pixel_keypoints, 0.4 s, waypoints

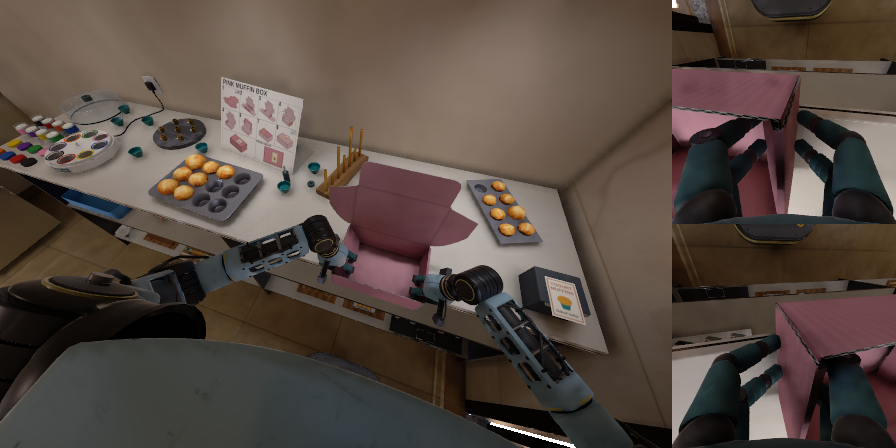R 250 200 665, -18 34 92, -92 -39 -4, 2, tips 19 -9 129, 19 9 127, -19 10 130, -19 -8 129. L 14 127 707, 24 47 85, -92 -15 35, 34, tips 19 21 131, 19 -30 131, -19 -27 131, -19 19 131. Base. Head 18 55. Camera 692, 0 -57 -82

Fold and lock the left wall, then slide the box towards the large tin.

R608594504584601503580598503t500506498i500486492m500489495r500510495 L491537503500558492505559509t500477489i500535486m500534485r500468483 B500500500
